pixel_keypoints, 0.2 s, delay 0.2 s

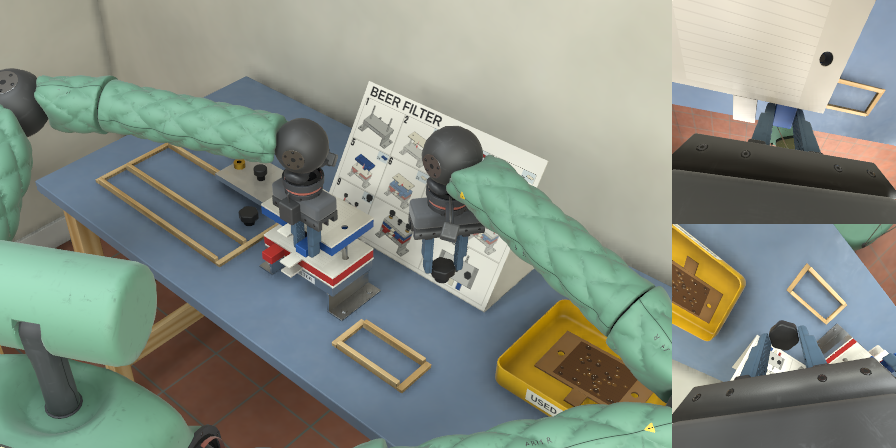R 172 62 1398, 1 78 63, -99 10 -10, 40. L -52 36 1519, 2 78 63, 72 43 -54, 25. Camera 1145, -1 -78 -63

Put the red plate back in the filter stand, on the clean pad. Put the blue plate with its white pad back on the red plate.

R610468500619553500590558500 L467463509477549511464537507
